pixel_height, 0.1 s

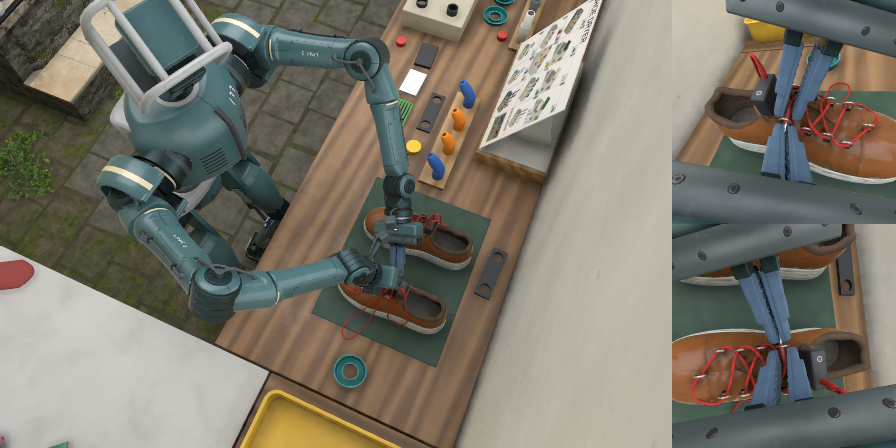R 107 1276 445, 47 87 14, 86 -42 -30, 9. L 123 1286 477, -1 57 -82, -86 42 30, 2. Base. Camera 1392, -2 90 43, 100 2 0

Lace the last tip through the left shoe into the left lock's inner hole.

R391281116500500500509 L397269106500500500498 B500500500
